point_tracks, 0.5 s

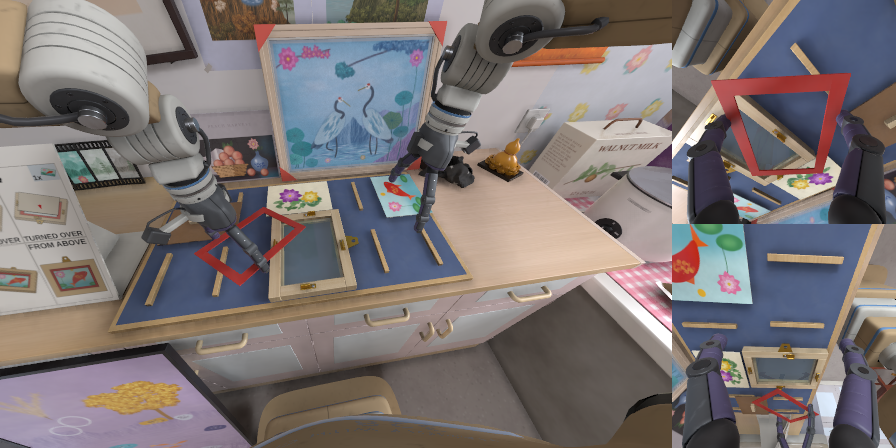R 141 -52 459, -18 69 70, 15 73 -67, 126, tips 0 -76 145, 0 75 146. L -189 49 429, 6 66 75, -84 -38 39, 122, tips 0 69 146, 0 -70 147. Base. Head -10 47. Camera 445, 0 -68 -73
0: (432.6, 142.6, 0.374)
1: (392.6, 176.6, 0.508)
2: (418.2, 223.6, 0.410)
3: (0.000, -0.076, 0.145)
4: (0.000, 0.075, 0.146)
10: (205.4, 203.7, 0.339)
11: (213.2, 234.0, 0.457)
12: (262.8, 265.6, 0.401)
13: (0.000, 0.069, 0.146)
14: (0.000, -0.070, 0.147)
base: (0.000, 0.000, 0.000)
head: (-0.170, 0.820)

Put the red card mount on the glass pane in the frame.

0: (432.8, 142.5, 0.374)
1: (392.7, 176.6, 0.507)
2: (418.4, 223.6, 0.410)
10: (252.7, 201.0, 0.340)
11: (243.3, 241.8, 0.442)
12: (304.9, 251.1, 0.420)
13: (0.000, 0.053, 0.149)
14: (0.000, -0.045, 0.152)
base: (0.000, 0.000, -0.001)
